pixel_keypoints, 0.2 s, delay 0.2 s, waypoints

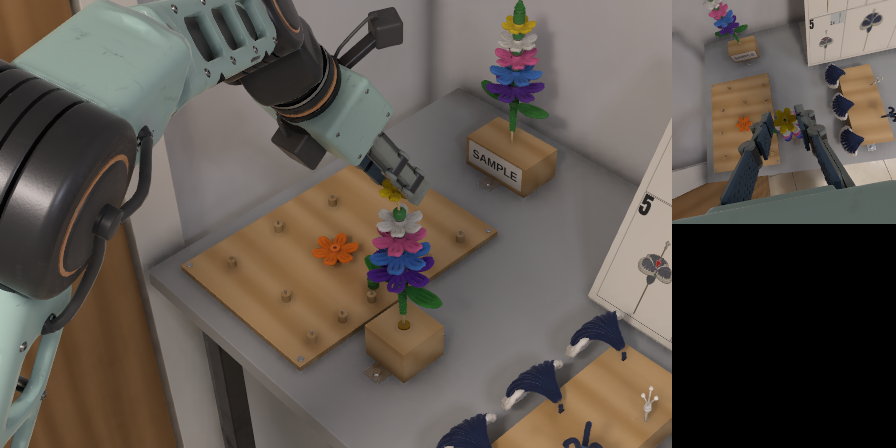R 55 -46 1060, 44 36 83, 71 43 -56, 34. Base. Camera 919, -6 -75 -66

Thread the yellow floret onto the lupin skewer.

R503365511538430509576461511 B500500500
